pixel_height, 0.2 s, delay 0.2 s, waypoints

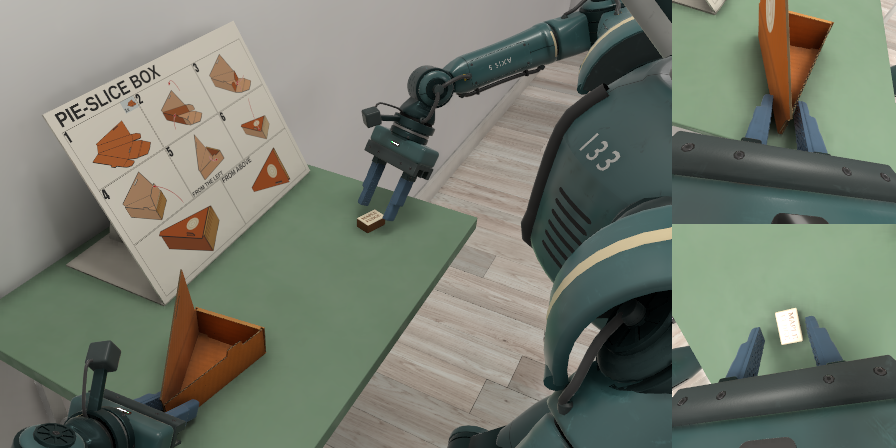R 77 595 883, -37 87 -33, -65 1 76, 50. L -180 616 490, 32 55 77, 92 1 -40, 26. Base. Camera 635, 1 58 81, 100 -1 0

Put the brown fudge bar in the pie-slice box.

R372217015500500500500 L176406016499500500491 B500500500
